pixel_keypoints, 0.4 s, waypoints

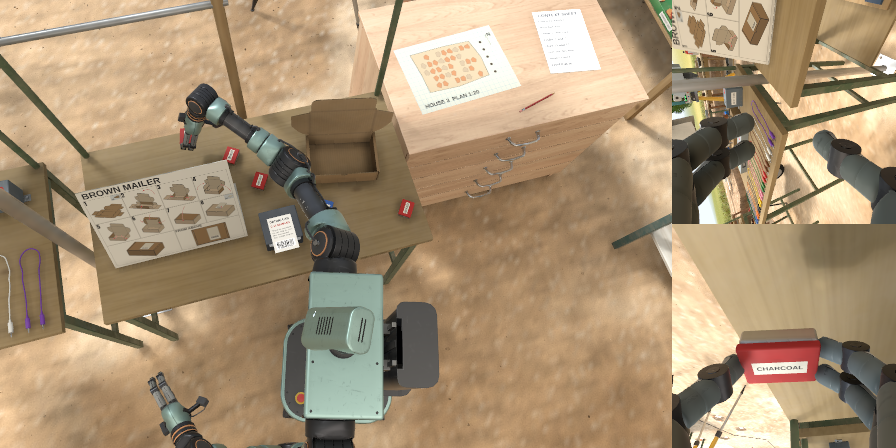R -485 -285 1659, -44 30 85, 7 95 -30, 52, tips 0 -38 145, 12 31 146, -12 31 147. L -451 420 1329, -54 -51 66, 19 69 69, 44, tips 0 31 145, 12 -30 147, -12 -30 146. Base. Camera 1601, 6 -32 -95

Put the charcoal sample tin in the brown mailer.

R344351435334358435335384442t500512498i500492499m500490498 L343791500t500500500i500500500m500500500 B500500500
